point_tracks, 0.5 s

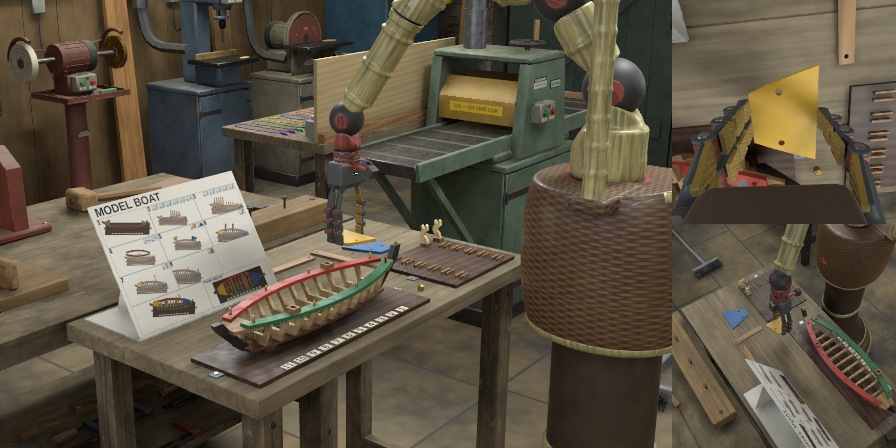R 28 20 2369, 1 95 30, 67 -23 70, 74. Camera 828, 0 -96 -29
0: (346.2, 183.1, 2.333)
1: (333.3, 235.9, 2.336)
2: (359.2, 226.7, 2.402)

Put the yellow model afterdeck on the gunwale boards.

0: (323.8, 187.7, 2.219)
1: (311.7, 242.7, 2.224)
2: (336.7, 234.0, 2.284)
